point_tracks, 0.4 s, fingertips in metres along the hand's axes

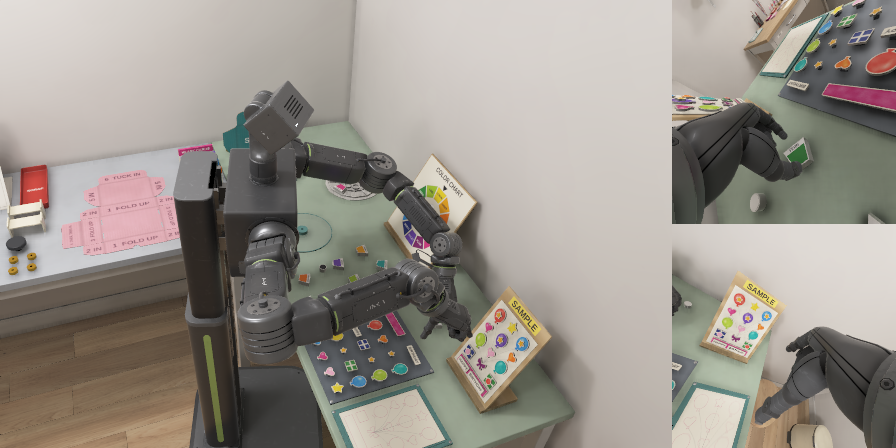R 235 232 1249, -5 77 64, 100 -1 9, 60, tips 13 -11 103, 13 88 104, 5 36 62, -9 33 56, -18 33 50. L 275 252 1648, -4 77 64, 2 -64 77, 23, tips 12 -15 104, 13 -64 105, 5 -36 62, -8 -33 55, -18 -33 50. Base. Camera 1265, 5 -77 -64
0: (457.0, 293.9, 1.173)
1: (428.1, 334.1, 1.245)
2: (465.4, 333.0, 1.253)
3 thumb: (0.013, -0.011, 0.103)
4 index: (0.013, 0.088, 0.104)
5 middle: (0.005, 0.036, 0.062)
6 ring: (-0.009, 0.033, 0.056)
7 little: (-0.018, 0.033, 0.050)
10: (441.2, 283.3, 1.571)
11: (433.6, 308.0, 1.664)
12: (435.2, 319.7, 1.631)
13 thumb: (0.012, -0.015, 0.104)
14 index: (0.013, -0.064, 0.105)
15 middle: (0.005, -0.036, 0.062)
16 ring: (-0.008, -0.033, 0.055)
17 little: (-0.018, -0.033, 0.050)
base: (0.000, 0.000, 0.000)

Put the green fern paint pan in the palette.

0: (456.9, 293.8, 1.173)
1: (428.1, 334.0, 1.245)
2: (465.3, 333.0, 1.253)
3 thumb: (0.013, -0.010, 0.103)
4 index: (0.013, 0.089, 0.104)
5 middle: (0.006, 0.036, 0.063)
6 ring: (-0.009, 0.034, 0.056)
10: (440.9, 282.8, 1.572)
11: (433.3, 307.5, 1.666)
12: (434.9, 319.1, 1.633)
16 ring: (-0.008, -0.034, 0.055)
17 little: (-0.017, -0.033, 0.050)
